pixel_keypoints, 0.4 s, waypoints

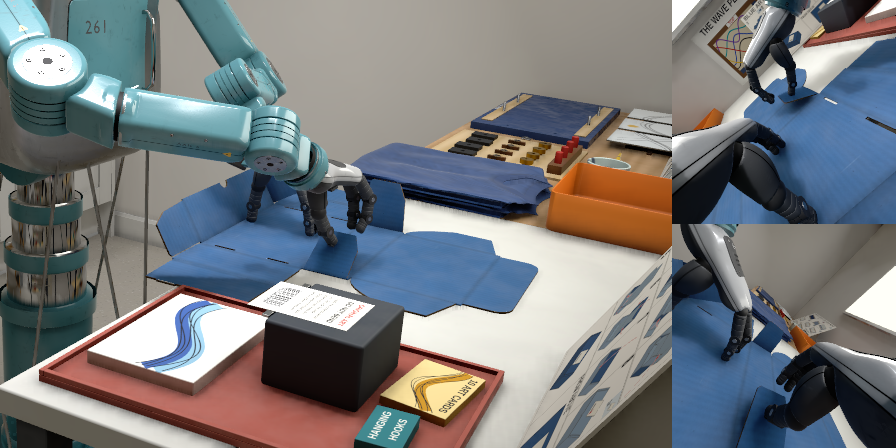R 10 8 1319, 14 84 52, 69 -46 56, 32, tips 15 24 125, 21 70 125, 4 71 125. L -85 -5 1436, -7 95 31, -91 -19 37, 88, tips 16 5 125, 21 -99 125, 4 -98 126. Base. Camera 1281, 9 -94 -32

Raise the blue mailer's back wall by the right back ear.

R496382481484513469506492480t500500500i500500500m500499500 L451394502413491504476516504t499500500m501494500 B500500500
